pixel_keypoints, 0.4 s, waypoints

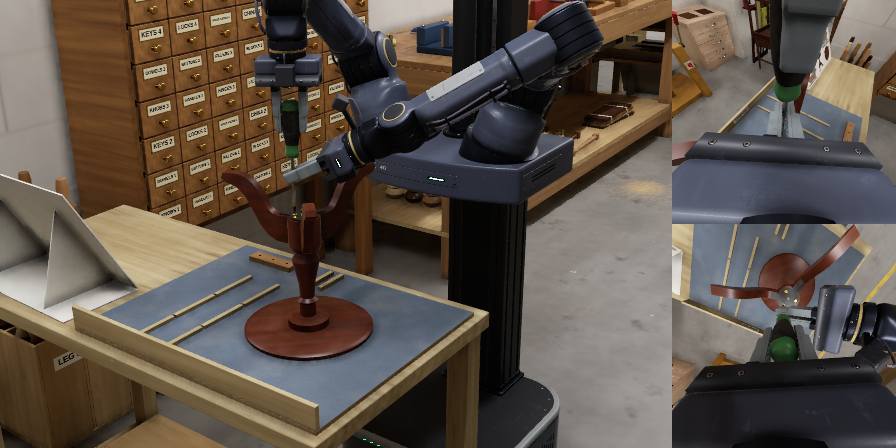R -79 -175 1597, 3 93 37, 99 2 -12, 31. L -79 -87 1632, -88 36 32, 18 -37 91, 5. Base. Camera 848, -3 -93 -37

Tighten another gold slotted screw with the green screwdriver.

R450250499450350502459352498 L515390501458422504453432496 B500500500
